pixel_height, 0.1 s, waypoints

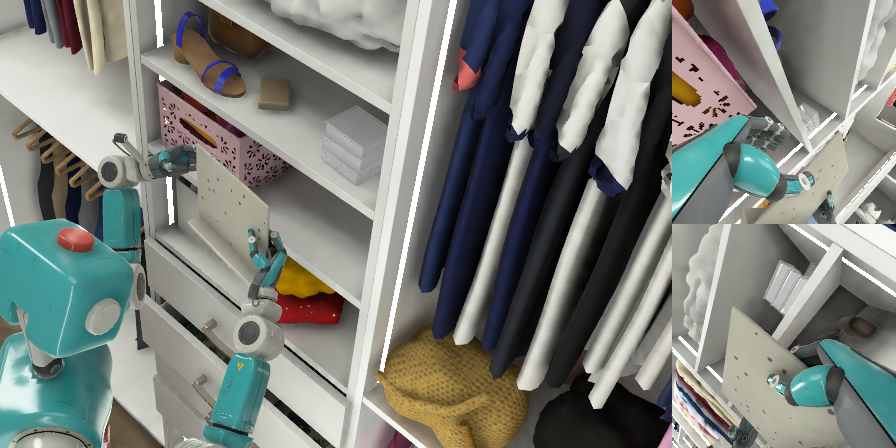R -50 914 952, -59 -41 70, 80 -15 58, 0, tips 11 28 81, 14 39 81, 3 37 79, -8 47 80, -19 49 72. L -172 917 1118, 49 -44 -76, -79 15 -59, 40, tips 10 -6 82, 14 -56 83, 3 -56 83, -9 -56 81, -18 -58 72. Camera 1057, 6 68 73, 100 -8 0

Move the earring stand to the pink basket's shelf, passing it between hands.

R253241123501499499500t503519489i500492497m500493496r500501500l500500500 L187169120500499500501t500501500i500501500m501501499r500500500l500500500
